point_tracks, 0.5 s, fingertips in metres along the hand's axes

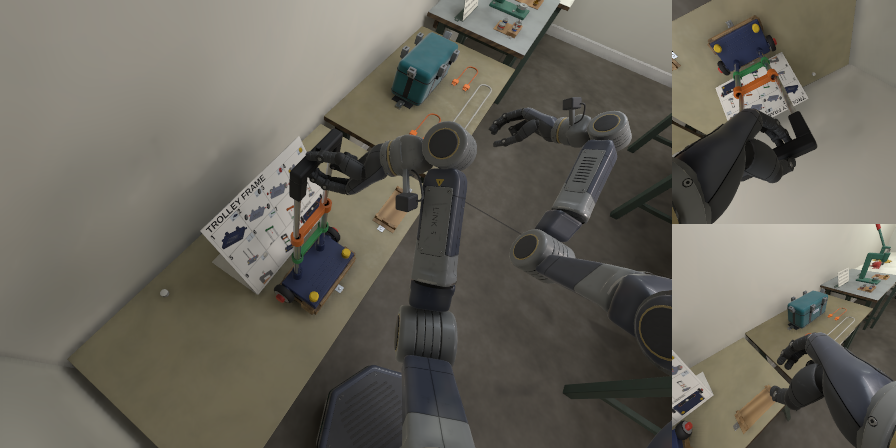R 432 -236 863, -71 30 63, 8 -86 50, 34, tips 15 22 125, 24 71 125, 6 72 125, -10 40 66, -22 39 60. L -42 -109 585, -95 -32 7, 11 -51 -85, 18, tips 15 -30 124, 23 -63 125, 7 -63 125, -10 -43 56, -22 -41 51. Base. Camera 1016, 10 -49 -87
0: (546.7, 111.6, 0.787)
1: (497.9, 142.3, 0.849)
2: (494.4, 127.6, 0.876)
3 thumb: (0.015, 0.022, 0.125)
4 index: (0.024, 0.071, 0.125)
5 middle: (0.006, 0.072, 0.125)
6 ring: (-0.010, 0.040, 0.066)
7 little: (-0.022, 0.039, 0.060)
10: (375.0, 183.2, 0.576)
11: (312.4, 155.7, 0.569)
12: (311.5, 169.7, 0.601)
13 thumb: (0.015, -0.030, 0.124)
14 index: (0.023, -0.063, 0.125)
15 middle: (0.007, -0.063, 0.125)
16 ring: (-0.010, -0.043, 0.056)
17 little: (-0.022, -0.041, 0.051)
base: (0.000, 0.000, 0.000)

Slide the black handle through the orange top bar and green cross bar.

0: (546.8, 111.6, 0.786)
1: (497.9, 142.3, 0.849)
2: (494.4, 127.6, 0.876)
7 little: (-0.022, 0.039, 0.059)
10: (372.7, 189.4, 0.584)
11: (311.3, 164.0, 0.584)
12: (310.9, 172.1, 0.604)
13 thumb: (0.019, -0.056, 0.115)
14 index: (0.021, -0.049, 0.120)
15 middle: (0.006, -0.049, 0.118)
17 little: (-0.021, -0.041, 0.051)
